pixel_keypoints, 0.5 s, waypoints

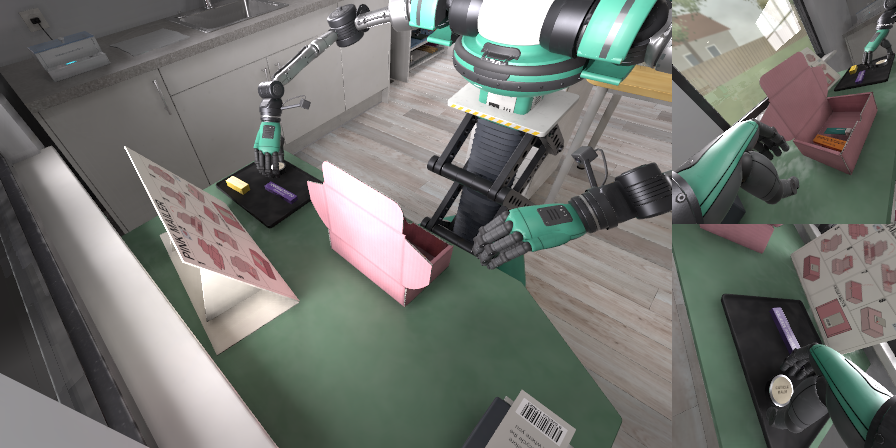R -178 -179 1073, 4 61 79, -14 79 -60, 58, tips 15 10 124, 21 83 126, 4 84 125, -12 84 122, -27 86 109. L 280 45 612, -30 60 75, 95 12 28, 40, tips 15 -19 124, 21 -74 126, 4 -74 125, -13 -75 121, -28 -76 109. Base. Camera 643, -9 -70 -71

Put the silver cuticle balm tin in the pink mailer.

R435367501444406492440421511t500511500i500492499m500491499r500487500l500489500 L705473500t500500500l500501500 B500500500
